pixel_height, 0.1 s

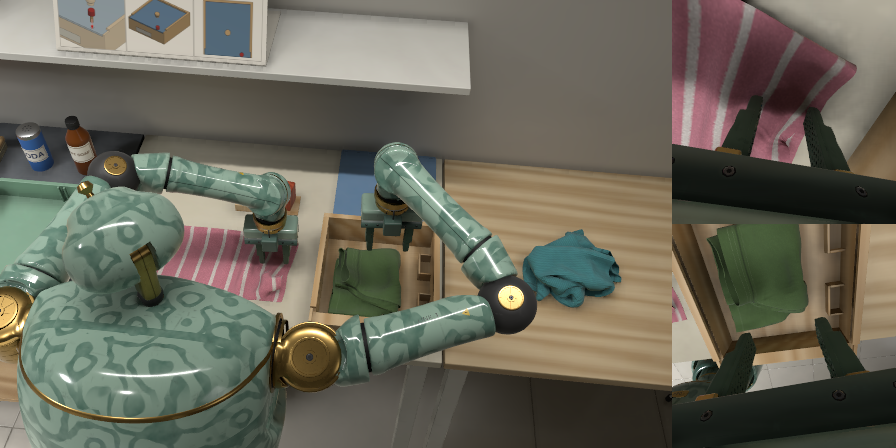R 116 1021 810, 0 100 0, 100 0 -2, 59. L -118 1188 900, 1 100 1, 100 -1 -3, 42. Base. Camera 1213, 1 77 64, 100 -2 0

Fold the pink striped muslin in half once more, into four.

R387243192 L274259016500500500500 B500500500
